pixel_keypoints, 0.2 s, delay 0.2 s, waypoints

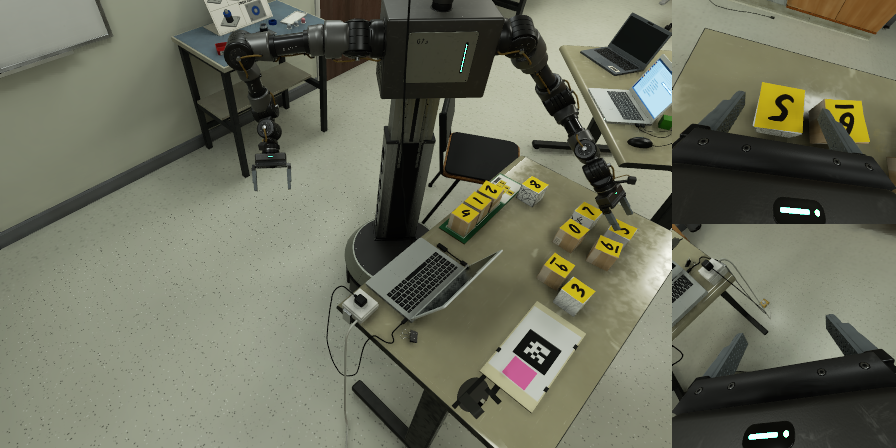R -231 -135 1556, 6 100 -4, -100 6 -5, 110. L 1048 -17 1563, 53 84 11, -72 51 -47, 102. Base. Camera 1259, 0 -67 -74

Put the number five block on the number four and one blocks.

R434395500 L769453502778507502791482502 B500500500
